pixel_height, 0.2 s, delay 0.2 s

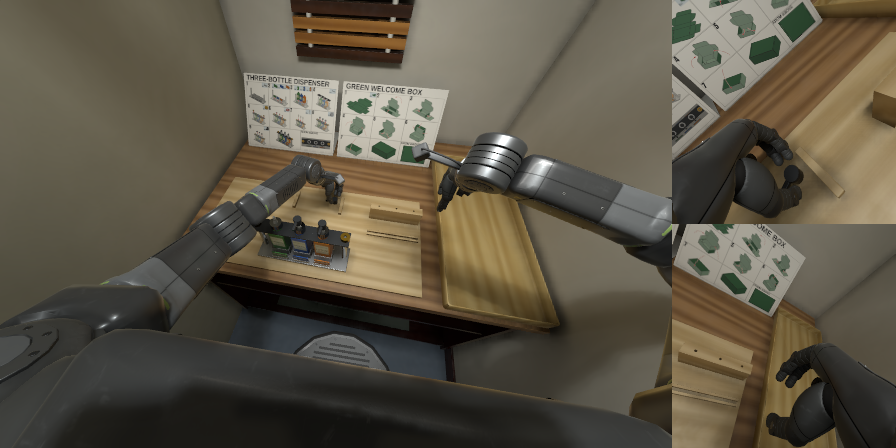R 262 418 364, 0 100 1, 45 -1 89, 40, tips 14 19 124, 24 74 125, 6 74 125, -10 40 66, -21 39 59. L -7 647 574, 9 99 -11, -48 -5 -88, 32, tips 15 -23 125, 24 -70 125, 6 -71 125, -10 -40 66, -21 -39 60. Base. Camera 690, 0 82 57, 100 0 0

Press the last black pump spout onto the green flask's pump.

R442198272500500500501t500500500i500501500m500500500r500500500l500500500 L333198031500500500489t500493499i500505500m500504500r500500499l500500500 B500500500
